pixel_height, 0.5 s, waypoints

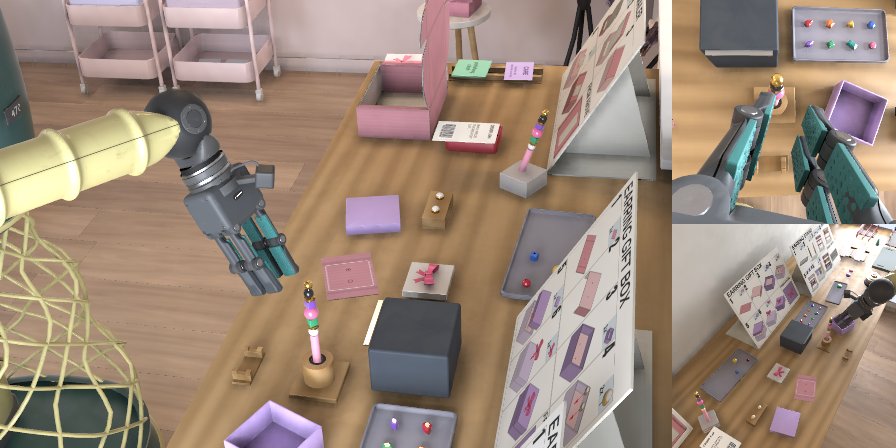R -150 757 1066, 41 89 -18, -51 6 -86, 28. Camera 945, -5 54 84, 100 8 0

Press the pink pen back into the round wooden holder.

R273318107482476474500
